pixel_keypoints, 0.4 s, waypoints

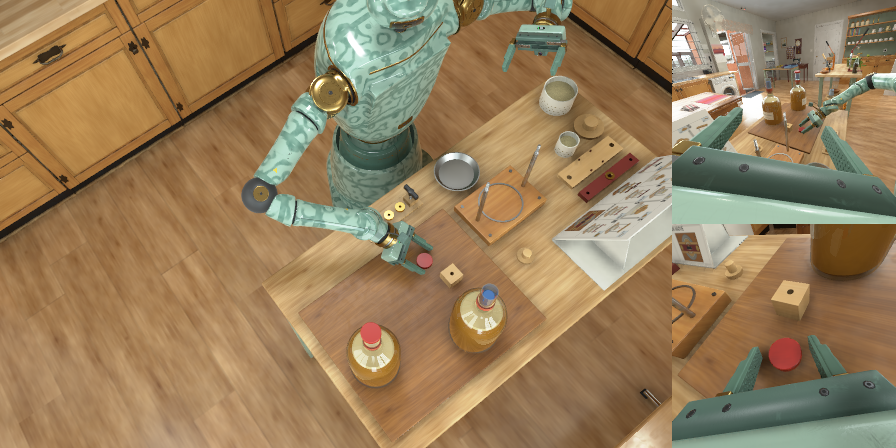R 245 97 1613, 80 47 38, -34 86 -37, 65. L 485 -393 1454, -41 86 -29, -82 -21 52, 110. Base. Camera 1545, -9 -43 -90

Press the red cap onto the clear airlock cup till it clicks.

R554521500590539496584564504 L705211500 B500500500
